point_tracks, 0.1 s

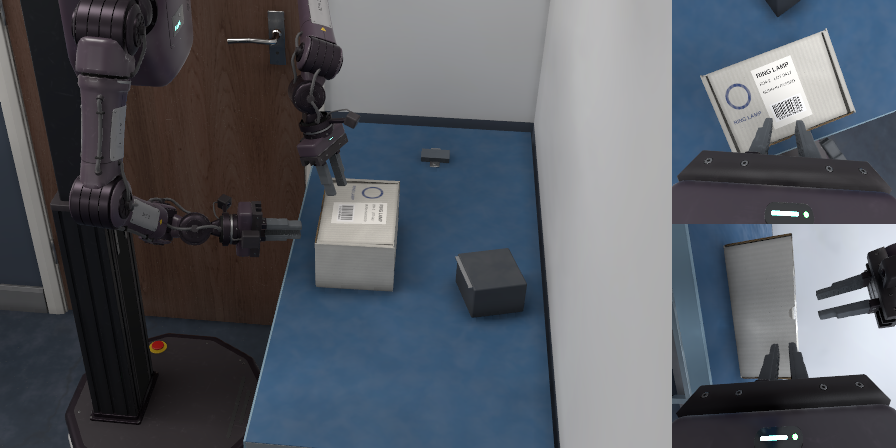R -85 12 2085, 99 1 17, 11 -80 -59, 13. L -1 -81 2091, 28 86 42, -52 51 -69, 32. Base. Camera 1351, 0 -80 -60
0: (236.5, 228.3, 2.064)
1: (293.7, 235.1, 2.094)
2: (295.0, 222.3, 2.075)
10: (318.2, 132.3, 2.040)
11: (328.1, 190.1, 2.073)
12: (341.1, 178.2, 2.109)
base: (0.000, 0.000, 0.000)

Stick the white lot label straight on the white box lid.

0: (228.7, 232.4, 2.015)
1: (286.8, 246.8, 2.055)
2: (289.4, 217.8, 2.013)
10: (316.3, 112.7, 2.059)
11: (322.5, 173.5, 2.082)
12: (342.3, 155.7, 2.138)
